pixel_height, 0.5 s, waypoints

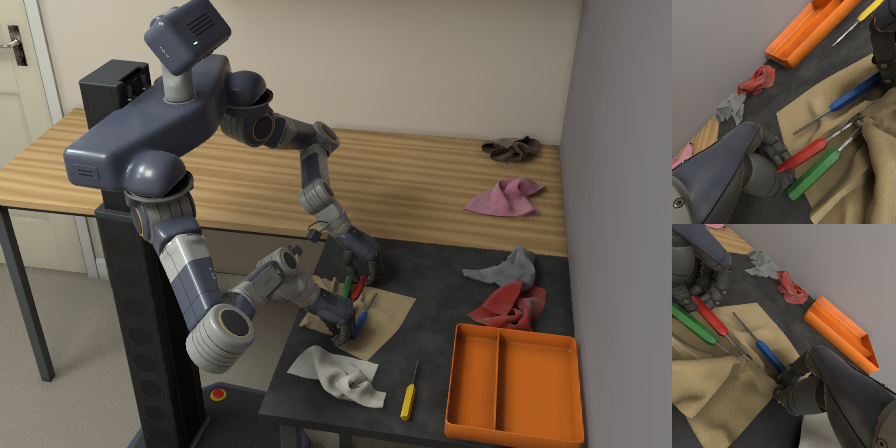R -11 1113 1300, 4 100 9, 100 -4 -2, 0, tips 19 43 124, 23 57 127, 8 49 125, -12 47 121, -28 49 109. L 47 1110 1492, 1 100 2, -95 0 32, 11, tips 16 -36 123, 20 -62 125, 4 -63 126, -13 -57 122, -27 -58 109. Base. Camera 1129, -1 54 84, 100 1 0

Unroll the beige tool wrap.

R337333014499500500500t503538477i495470485m498490494r500500500l500500500 L362276019501499500489t503468484i500523490m501513494r500500500l500500500 B500500500
